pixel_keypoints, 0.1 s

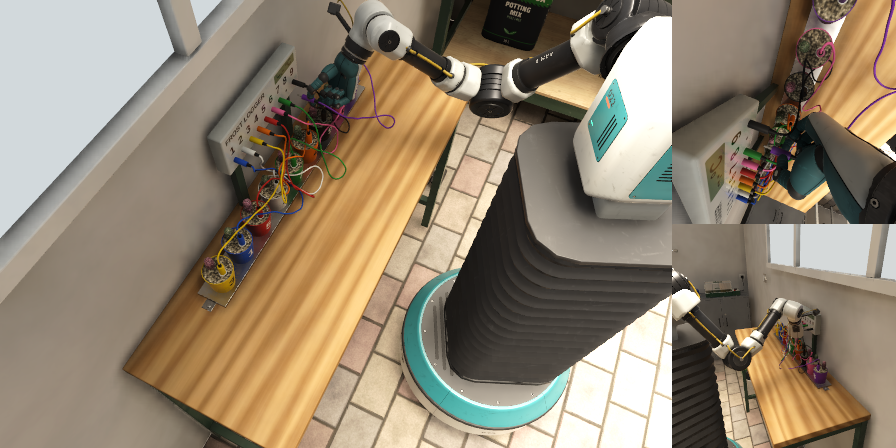R -62 -269 1165, -74 67 -11, 12 29 95, 1, tips 19 35 106, 19 56 108, 7 46 62, -10 43 55, -22 42 50. Base. Camera 1064, -1 -51 -86

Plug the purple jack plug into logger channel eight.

R507267502467314506467318501t501509496i502491494m500499500r500500501l500500500 B500500500
